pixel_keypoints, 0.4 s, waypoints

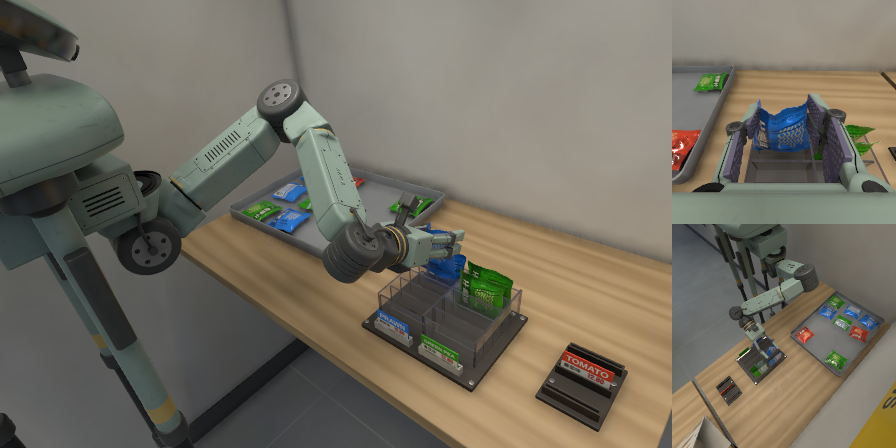R 192 24 808, 68 -7 73, 71 29 -64, 57. Base. Camera 1438, -12 -84 -53

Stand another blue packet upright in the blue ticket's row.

R564554520584528514616546520 B500500500
